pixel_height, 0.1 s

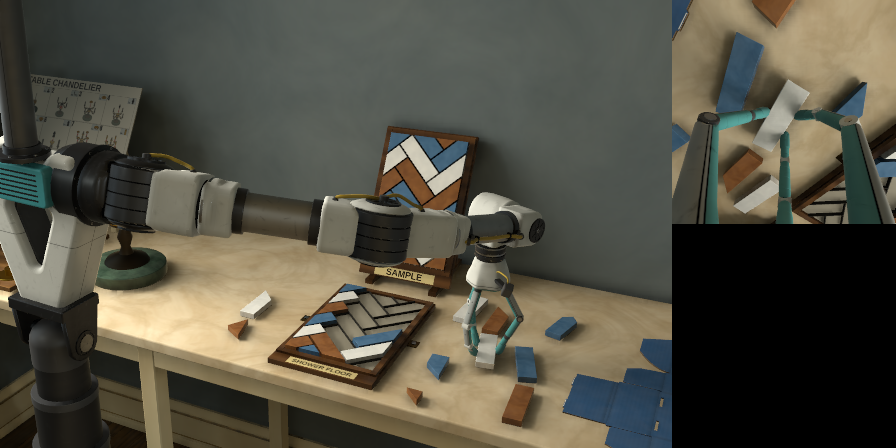R 302 893 1499, 0 100 0, -97 0 24, 38, tips 0 -31 199, 19 13 198, -19 13 198. Base. Camera 916, 0 38 92, 100 0 0

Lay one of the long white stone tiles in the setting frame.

R469333053499494502485t500517496i496487497m504488497 B500500500
